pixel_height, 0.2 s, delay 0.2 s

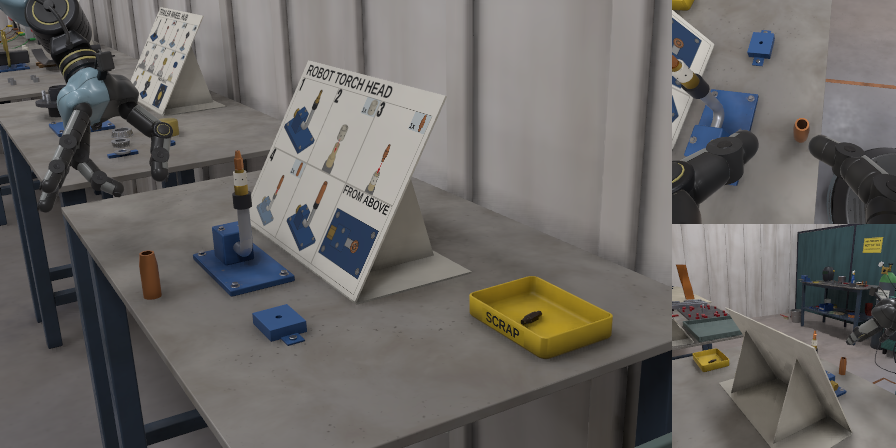R -305 322 1149, 43 74 -52, -82 9 -56, 44, tips 0 -35 176, 30 123 158, 0 32 178, -30 125 157. Camera 486, -2 34 94, 100 5 0

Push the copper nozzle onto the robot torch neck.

R119201124482489499501t500500500i500502498m500500500r500499500
